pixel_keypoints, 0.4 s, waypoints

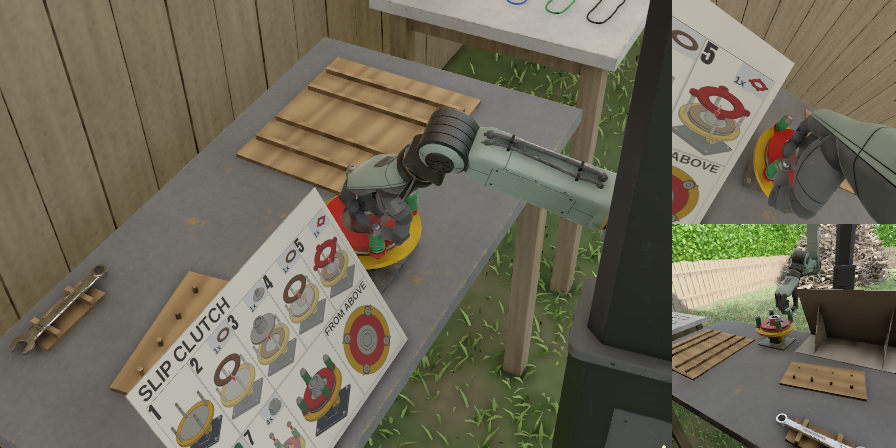R 65 11 1446, 7 72 69, -72 -44 54, 14, tips 22 33 129, 23 79 131, 8 52 88, -13 48 79. Base. Camera 1149, -6 -72 -69

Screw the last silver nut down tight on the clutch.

R536422500547510504530506497t500505500i501494500m500500502r500500500 B500500500
